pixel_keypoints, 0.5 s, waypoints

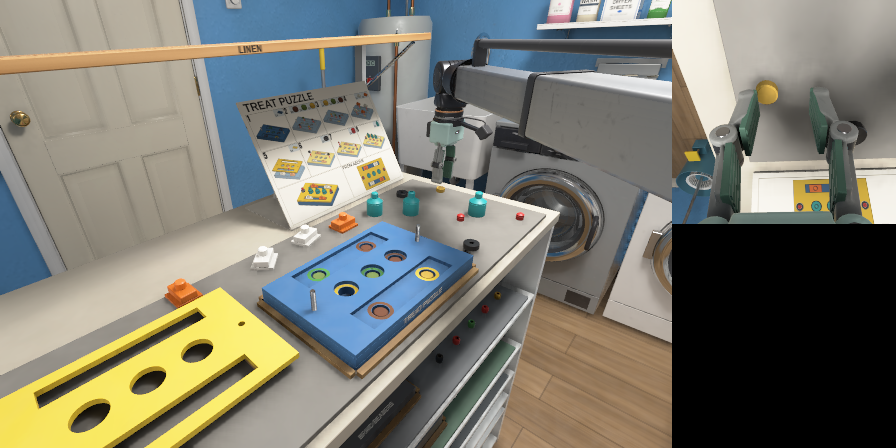R 267 -124 912, 4 89 46, -71 35 -61, 39. Camera 387, -4 -89 -46

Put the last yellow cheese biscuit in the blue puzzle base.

R611358523612423522600434523
